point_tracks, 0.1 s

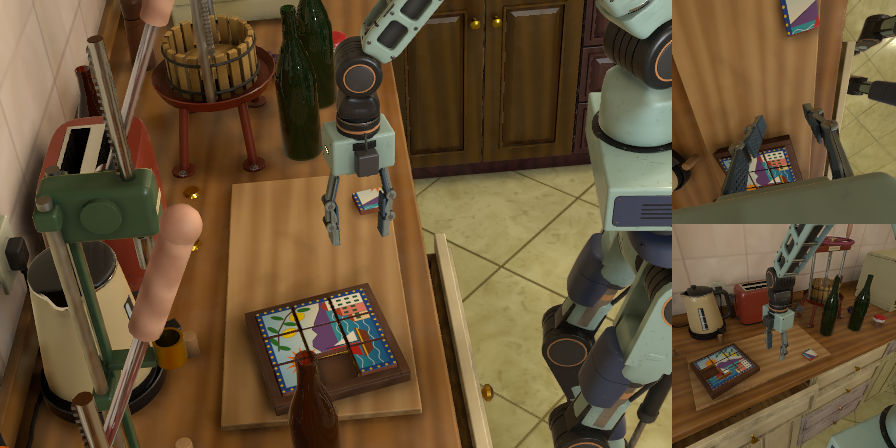R 36 4 1618, 2 79 61, 96 -18 21, 67. Base. Camera 1100, -7 -78 -62
0: (357.5, 161.5, 1.545)
1: (331.1, 230.7, 1.609)
2: (384.5, 220.6, 1.627)
base: (0.000, 0.000, 0.000)

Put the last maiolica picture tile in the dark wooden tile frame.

0: (359.9, 142.6, 1.583)
1: (335.5, 210.9, 1.648)
2: (387.7, 200.5, 1.665)
